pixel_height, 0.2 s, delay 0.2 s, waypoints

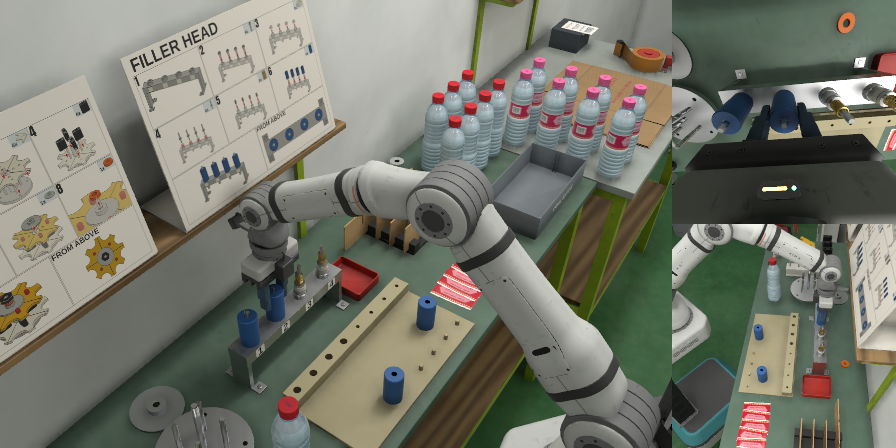R -131 933 931, 0 100 0, 60 0 80, 37. Base. Camera 1084, -1 63 78, 100 1 0

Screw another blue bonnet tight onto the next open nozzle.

R273297149500593500490 B501500500
